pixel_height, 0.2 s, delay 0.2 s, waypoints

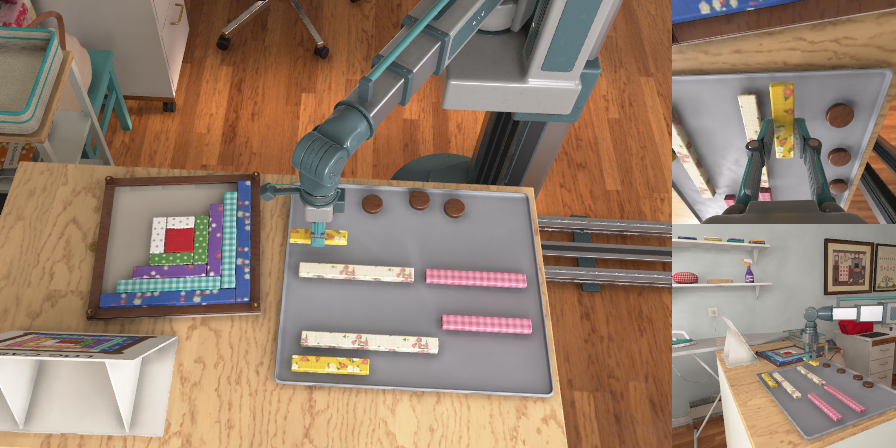R -1 1154 717, 0 100 0, 4 0 100, 27. Camera 1220, 2 84 54, 100 -3 0

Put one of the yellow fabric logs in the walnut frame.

R261217066500501500491
